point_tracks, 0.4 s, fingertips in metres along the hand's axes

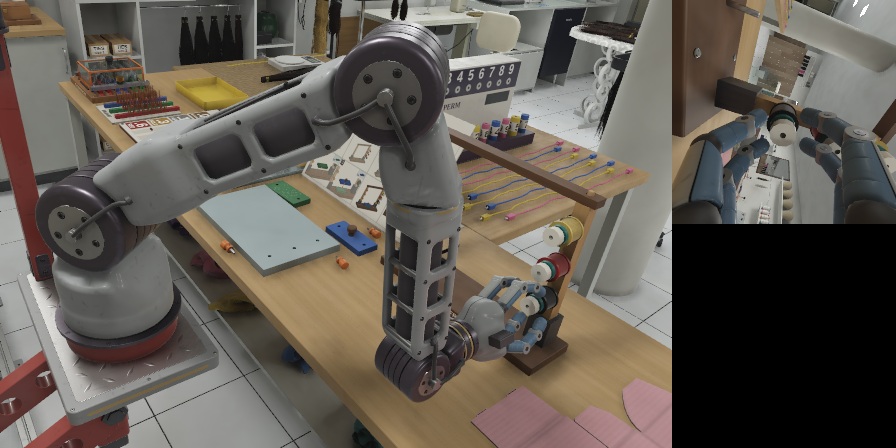R 306 130 865, 81 -23 54, -12 -97 -23, 34, tips 19 -25 147, 18 25 147, -18 25 146, -18 -25 147. Base. Camera 648, 8 -86 -51
0: (476.2, 330.0, 0.801)
1: (527.5, 320.5, 0.872)
2: (526.1, 288.8, 0.859)
3 thumb: (0.019, -0.025, 0.147)
4 index: (0.018, 0.025, 0.147)
5 middle: (-0.018, 0.025, 0.146)
6 ring: (-0.018, -0.025, 0.147)
base: (0.000, 0.000, 0.000)

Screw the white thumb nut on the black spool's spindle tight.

0: (476.2, 329.9, 0.801)
1: (539.5, 316.8, 0.851)
2: (514.9, 292.1, 0.879)
5 middle: (-0.018, 0.025, 0.147)
